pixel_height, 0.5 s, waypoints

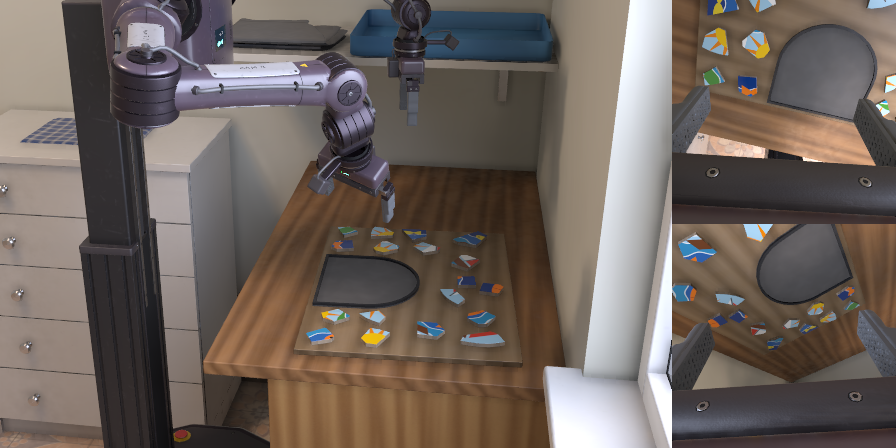R 37 577 1446, 9 84 54, -84 -23 49, 110. L 150 526 1821, 0 100 0, 6 0 -100, 110. Base. Camera 883, 0 39 92, 100 0 0

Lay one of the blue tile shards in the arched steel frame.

R363178320489435476500 L407111356 B500500500
